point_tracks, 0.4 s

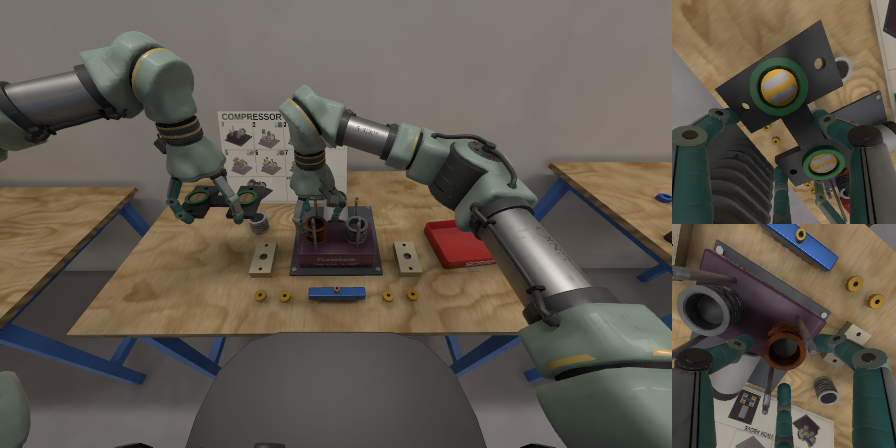R -51 -16 555, 0 70 71, -100 0 -1, 76, tips 0 -46 147, 40 23 146, -40 23 147. L -249 -37 479, 0 70 71, -1 -71 70, 92, tips 0 45 150, 49 -32 147, -48 -33 148. Base. Head 0 45. Camera 530, 0 -70 -71
0: (310.8, 174.7, 0.469)
1: (333.9, 216.3, 0.555)
2: (294.9, 216.4, 0.554)
3: (0.000, -0.046, 0.147)
4: (0.040, 0.023, 0.146)
5: (-0.040, 0.023, 0.147)
10: (192.1, 153.6, 0.394)
11: (226.3, 189.6, 0.519)
12: (207.4, 224.7, 0.440)
13: (0.000, 0.045, 0.150)
14: (0.049, -0.032, 0.147)
15: (-0.048, -0.033, 0.148)
base: (0.000, 0.000, 0.000)
head: (0.001, 0.787)

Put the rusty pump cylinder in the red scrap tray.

0: (311.6, 186.2, 0.489)
1: (328.4, 224.7, 0.575)
2: (301.5, 224.8, 0.574)
3: (0.000, -0.031, 0.147)
4: (0.029, 0.016, 0.147)
5: (-0.028, 0.016, 0.147)
10: (191.8, 153.0, 0.392)
11: (225.0, 191.2, 0.512)
12: (208.7, 221.6, 0.444)
13: (0.000, 0.028, 0.147)
14: (0.048, -0.025, 0.147)
15: (-0.044, -0.022, 0.149)
head: (0.003, 0.785)
